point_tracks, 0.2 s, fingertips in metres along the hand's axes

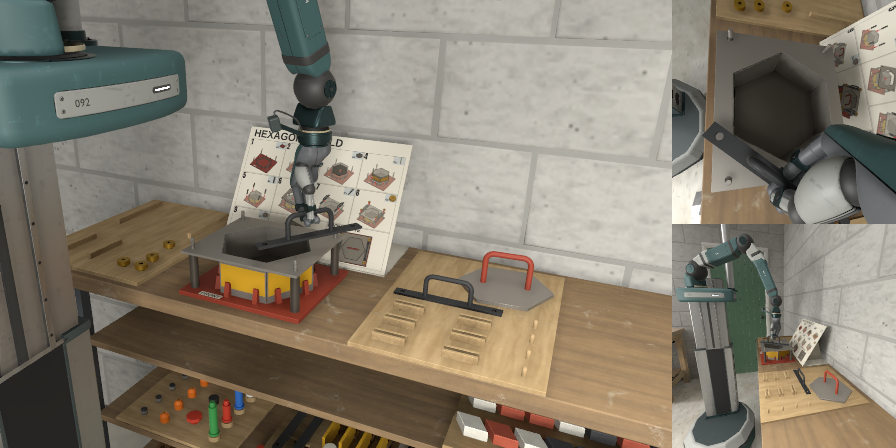R -45 -11 1077, 20 95 -24, -31 30 90, 0, tips 16 50 120, 21 56 125, 6 48 123. Base. Camera 553, 3 -94 -35
0: (298.8, 157.2, 1.106)
1: (312.1, 215.3, 1.068)
2: (309.2, 218.6, 1.086)
3 thumb: (0.016, 0.050, 0.120)
4 index: (0.021, 0.056, 0.125)
5 middle: (0.006, 0.048, 0.123)
base: (0.000, 0.000, 0.000)

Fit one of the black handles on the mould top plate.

0: (272.9, 152.9, 1.129)
1: (290.3, 209.0, 1.095)
2: (286.8, 212.4, 1.112)
3 thumb: (0.020, 0.075, 0.104)
4 index: (0.020, 0.033, 0.113)
5 middle: (0.005, 0.040, 0.118)
